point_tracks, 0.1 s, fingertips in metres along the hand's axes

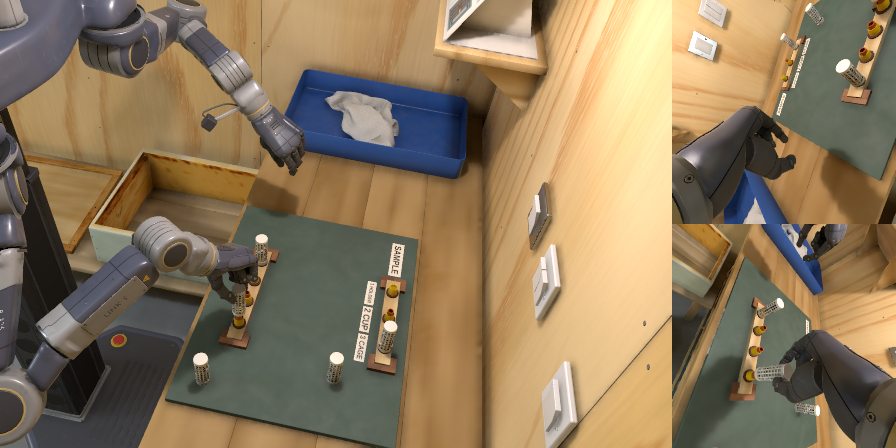R -183 126 1082, 16 79 59, 52 -58 63, 9, tips 15 31 124, 16 65 125, 6 45 62, -10 42 56, -22 42 51. L -110 -127 1285, 13 51 85, -73 -54 43, 11, tips 15 -29 124, 15 -65 125, 7 -43 74, -9 -40 66, -22 -39 60. Base. Camera 996, 10 -70 -71
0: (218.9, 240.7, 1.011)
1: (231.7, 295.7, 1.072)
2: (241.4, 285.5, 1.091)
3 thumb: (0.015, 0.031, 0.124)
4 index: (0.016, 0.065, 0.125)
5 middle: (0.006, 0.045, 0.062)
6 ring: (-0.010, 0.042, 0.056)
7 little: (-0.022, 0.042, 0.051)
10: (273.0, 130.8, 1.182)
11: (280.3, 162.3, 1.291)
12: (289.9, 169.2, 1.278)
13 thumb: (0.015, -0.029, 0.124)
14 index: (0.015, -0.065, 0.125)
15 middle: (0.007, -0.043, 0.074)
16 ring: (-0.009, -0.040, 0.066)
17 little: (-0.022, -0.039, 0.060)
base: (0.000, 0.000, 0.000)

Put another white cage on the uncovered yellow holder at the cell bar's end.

0: (218.2, 243.6, 1.013)
1: (232.6, 296.7, 1.078)
2: (239.3, 289.7, 1.090)
3 thumb: (0.016, 0.042, 0.120)
4 index: (0.017, 0.053, 0.121)
6 ring: (-0.011, 0.042, 0.057)
7 little: (-0.021, 0.041, 0.051)
10: (273.2, 130.9, 1.183)
11: (280.4, 162.4, 1.291)
12: (290.0, 169.3, 1.278)
15 middle: (0.007, -0.044, 0.074)
17 little: (-0.021, -0.040, 0.059)
